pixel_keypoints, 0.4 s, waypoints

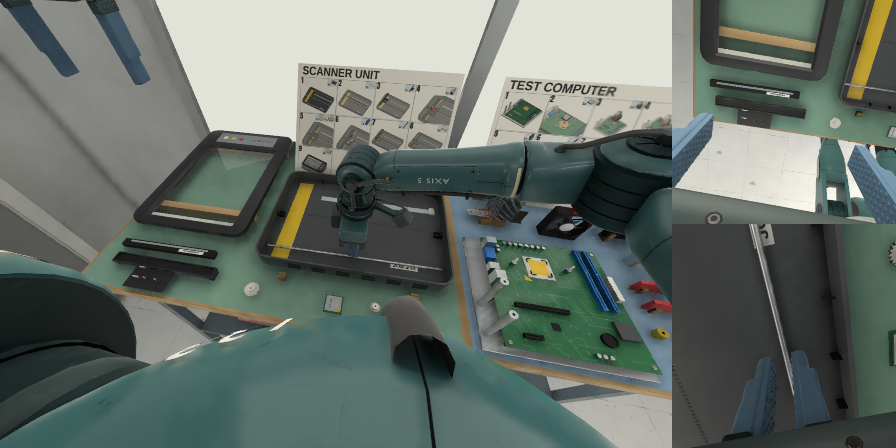R 37 51 545, 0 64 77, -16 76 -64, 14. L -319 -210 336, 0 64 77, 97 18 -15, 110. Base. Head 14 50. Camera 495, 0 -64 -77

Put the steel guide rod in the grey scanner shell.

R518493547516535539514553540 L177103500 E500499
